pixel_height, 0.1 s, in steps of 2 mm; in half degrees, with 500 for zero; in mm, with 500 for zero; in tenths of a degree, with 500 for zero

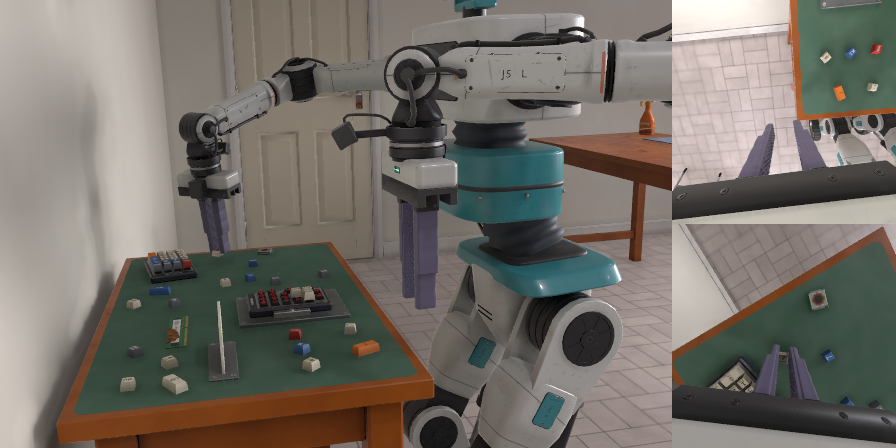R -263 365 1431, 7 99 13, 88 0 -47, 16. L 90 269 794, 0 100 0, -24 0 97, 33. Base. Camera 1181, -1 22 98, 100 4 0

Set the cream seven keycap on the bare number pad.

R224247411500470500498 L418292456 B500500500
